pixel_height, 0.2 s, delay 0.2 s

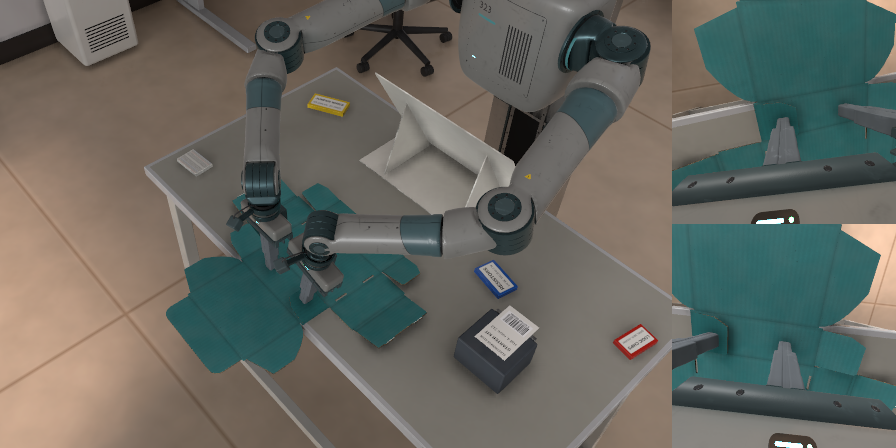R -141 1270 1015, 2 100 -4, -63 4 78, 0. L -58 1264 916, -15 98 14, -62 -20 76, 0. Base. Camera 1285, 0 75 67, 100 -1 0

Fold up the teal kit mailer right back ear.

R252235044500500499500 L305296014500500501500 B500500500
